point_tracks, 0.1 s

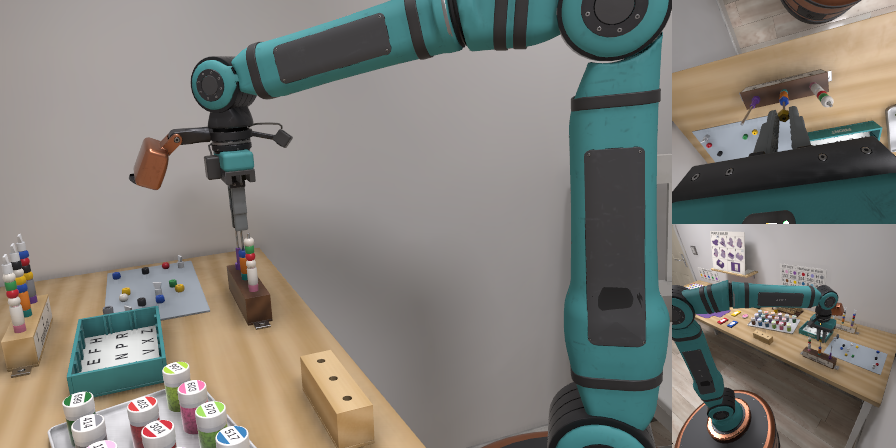R -161 -4 968, 6 97 25, 33 22 -92, 16. Base. Camera 379, -6 -97 -25
0: (231.2, 148.8, 0.938)
1: (236.7, 218.4, 0.985)
2: (240.6, 222.9, 0.952)
base: (0.000, 0.000, 0.000)

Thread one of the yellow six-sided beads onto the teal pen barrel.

0: (232.1, 152.8, 0.940)
1: (238.4, 223.1, 0.979)
2: (240.6, 225.7, 0.961)
